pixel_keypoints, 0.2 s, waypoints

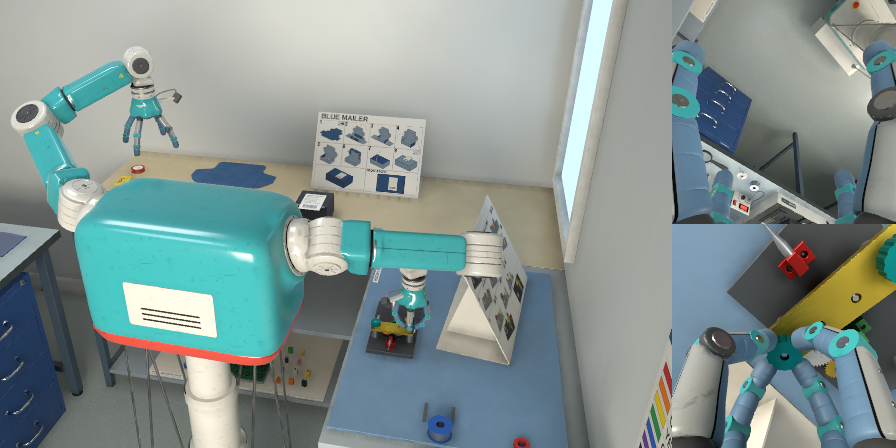R 195 264 1758, -1 87 49, 19 -48 86, 21, tips 0 -16 122, 16 0 123, 0 18 123, -17 0 123. L -496 -221 1789, 0 87 49, 97 12 -21, 126, tips 0 73 123, 73 0 123, 0 -73 123, -73 0 123. Base. Camera 1175, 0 -87 -49

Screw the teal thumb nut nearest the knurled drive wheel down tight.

R576592500570652505575645495t500508496i483500491m500482491r515500493 L309311500 B500500500
